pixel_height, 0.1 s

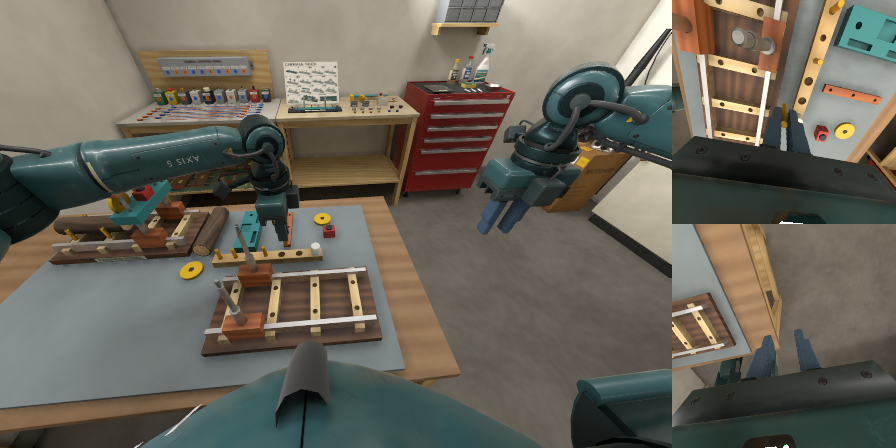R 286 274 295, 0 100 0, 100 0 8, 30. L -116 348 351, 1 100 0, -8 0 100, 9. Base. Camera 511, 0 67 74, 100 0 0

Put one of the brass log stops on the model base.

R494225237 L309241154500500499491 B500500500
